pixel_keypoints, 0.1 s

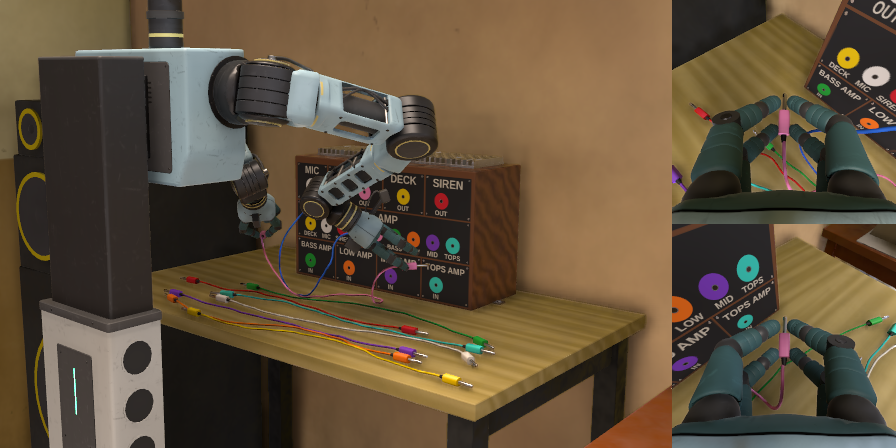R 146 68 1799, 82 55 19, 10 18 -98, 6, tips 18 -11 131, 19 11 131, -19 13 132, -19 -13 132. L -172 5 2010, 6 45 89, 100 -9 -1, 5, tips 19 11 131, 19 -11 131, -19 -13 131, -19 13 131. Base. Camera 511, 0 -98 -18

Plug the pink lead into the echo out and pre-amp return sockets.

R503489512544530524550535522i500501500m500493497r500508497 L419447496440486493426487496t500500500i500500500m500507498r500494498
